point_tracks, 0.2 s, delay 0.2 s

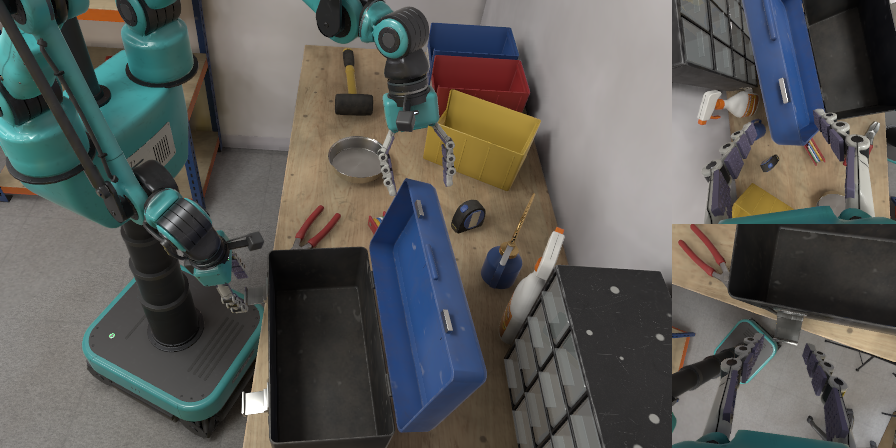R -186 126 1092, 19 49 85, 7 86 -51, 60. L 146 -73 985, 18 85 49, -98 17 8, 86. Camera 1046, 4 -65 -76
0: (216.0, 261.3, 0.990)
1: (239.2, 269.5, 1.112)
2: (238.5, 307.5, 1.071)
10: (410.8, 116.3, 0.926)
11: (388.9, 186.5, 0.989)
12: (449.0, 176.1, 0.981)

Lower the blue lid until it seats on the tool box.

0: (220.4, 267.0, 1.010)
1: (242.7, 274.4, 1.132)
2: (242.1, 311.9, 1.091)
10: (411.7, 135.3, 0.961)
11: (392.7, 201.6, 1.023)
12: (446.2, 192.4, 1.016)
